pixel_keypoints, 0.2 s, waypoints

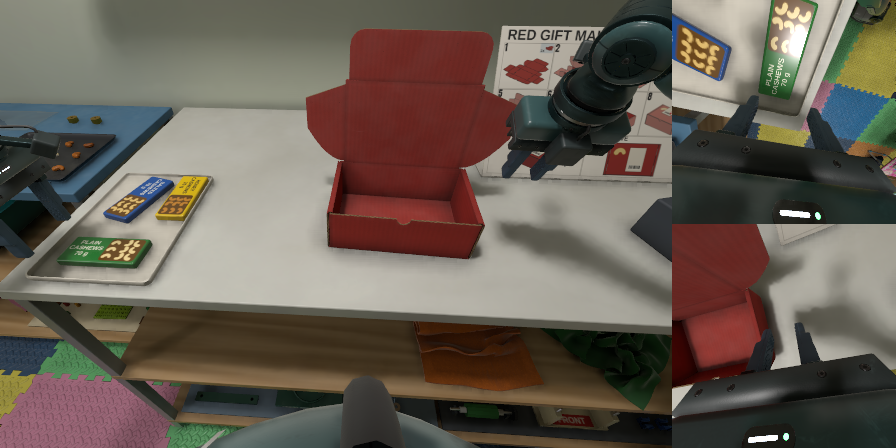R 280 -81 457, 6 39 92, 99 10 -10, 31. L -442 10 458, 1 74 68, -4 68 -74, 68. Base. Head 5 43. Camera 393, 0 -73 -68

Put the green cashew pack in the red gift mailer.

R737331500 L146404500 B502474489
